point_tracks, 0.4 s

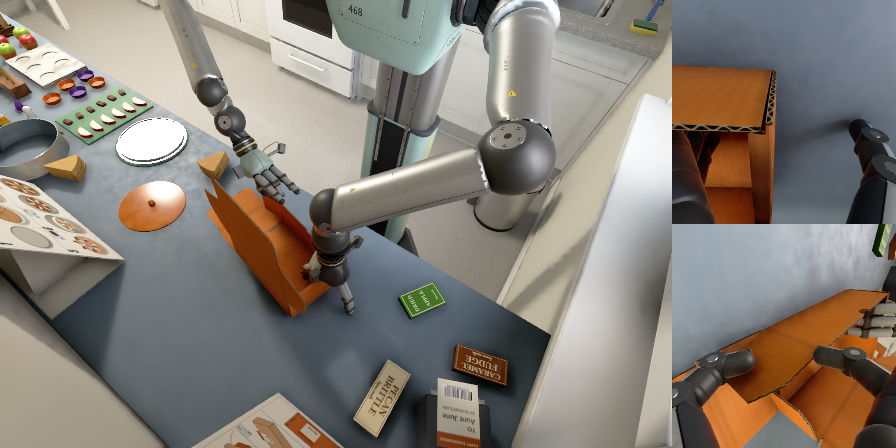R -157 -60 963, 47 85 26, 47 1 -88, 47, tips 0 -33 129, 23 103 129, 0 31 131, -23 102 129. L -14 155 862, -2 60 80, 65 62 -44, 120, tips 0 69 145, 23 -68 146, 0 -68 147, -23 -67 147. Base. Camera 1672, 3 -58 -81
0: (252.8, 160.7, 0.932)
1: (272.3, 201.3, 0.992)
2: (280.6, 200.1, 0.934)
3: (0.000, -0.033, 0.129)
4: (0.023, 0.103, 0.129)
5: (0.000, 0.031, 0.131)
6: (-0.023, 0.102, 0.129)
10: (329.8, 262.3, 0.766)
11: (348.6, 309.1, 0.831)
12: (311.1, 268.2, 0.893)
13: (0.000, 0.069, 0.145)
14: (0.023, -0.068, 0.146)
15: (0.000, -0.068, 0.147)
16: (-0.023, -0.067, 0.147)
base: (0.000, 0.000, 0.000)

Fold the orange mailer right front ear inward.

0: (246.5, 180.2, 0.892)
1: (266.7, 220.7, 0.955)
2: (275.0, 221.7, 0.901)
3: (0.000, -0.031, 0.129)
4: (0.023, 0.100, 0.131)
5: (0.000, 0.026, 0.130)
6: (-0.023, 0.100, 0.130)
10: (326.8, 263.0, 0.778)
11: (348.2, 309.5, 0.838)
12: (311.3, 271.6, 0.905)
14: (0.023, -0.064, 0.148)
15: (0.000, -0.066, 0.147)
16: (-0.023, -0.071, 0.147)
